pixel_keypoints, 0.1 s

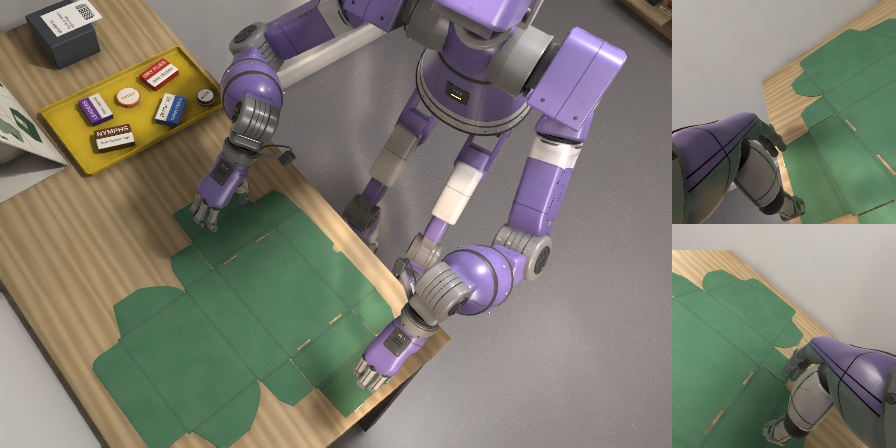R -213 -25 1259, -5 43 90, -69 64 -34, 66, tips 15 7 124, 21 89 125, 4 89 125, -12 87 122. L 76 244 1158, -5 42 91, 69 -64 34, 66, tips 15 -8 124, 21 -89 125, 4 -89 125, -12 -87 122. Base. Camera 1201, 13 -49 -87

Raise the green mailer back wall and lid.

R359438516385463512353498517t500503500i500494500m500495500r500497500 L521699501532698499501743504t500497500i500506500m500505500r500503500 B500500500
